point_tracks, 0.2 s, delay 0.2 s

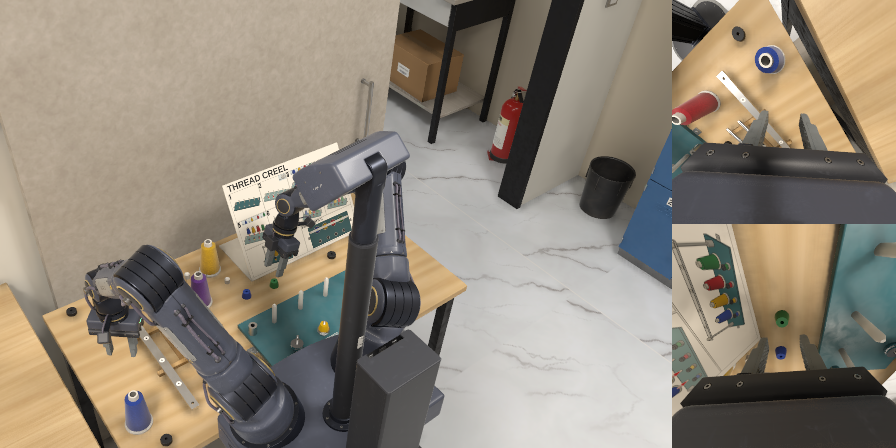R -179 126 1948, -25 83 49, 64 52 -57, 44. L -497 292 1556, -6 76 64, -100 -7 -1, 44. Base. Camera 1436, 7 -76 -64
0: (282.0, 232.3, 1.889)
1: (266.8, 260.3, 1.967)
2: (279.7, 272.8, 1.930)
10: (113.0, 313.8, 1.479)
11: (107.0, 347.9, 1.556)
12: (134.7, 349.7, 1.557)
base: (0.000, 0.000, 0.000)

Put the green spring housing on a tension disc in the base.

0: (281.4, 234.2, 1.895)
1: (266.3, 261.8, 1.973)
2: (278.7, 274.5, 1.936)
10: (113.1, 313.8, 1.479)
11: (107.0, 347.9, 1.556)
12: (134.8, 349.7, 1.556)
